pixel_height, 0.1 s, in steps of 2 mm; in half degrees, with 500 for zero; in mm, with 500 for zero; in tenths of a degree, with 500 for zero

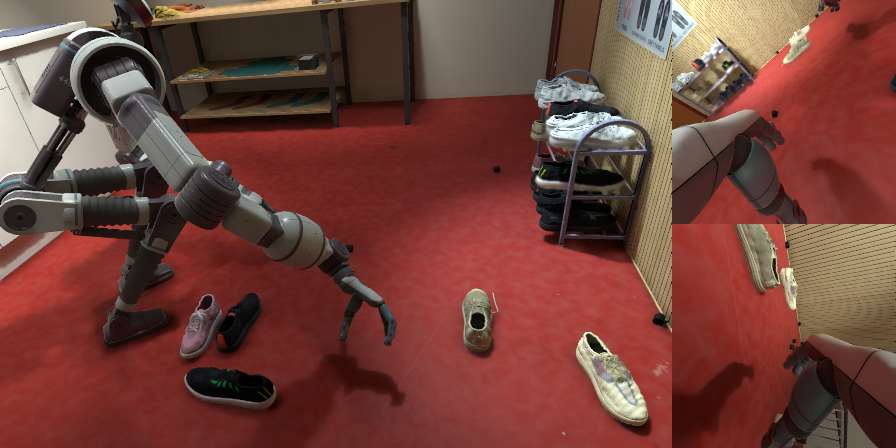R -22 954 966, -17 67 -72, 97 -1 -24, 107, tips 21 -6 153, 30 122 155, 6 122 154. L -435 950 1668, 2 99 10, -97 0 23, 108, tips 21 7 153, 30 -123 154, 6 -122 155. Base. Camera 1109, -6 51 86, 99 11 0

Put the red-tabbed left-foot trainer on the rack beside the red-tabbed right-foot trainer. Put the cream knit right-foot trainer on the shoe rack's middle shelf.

R365336077500500500499i500500500m500499500 L256221079500500500499m500500500 B461468500
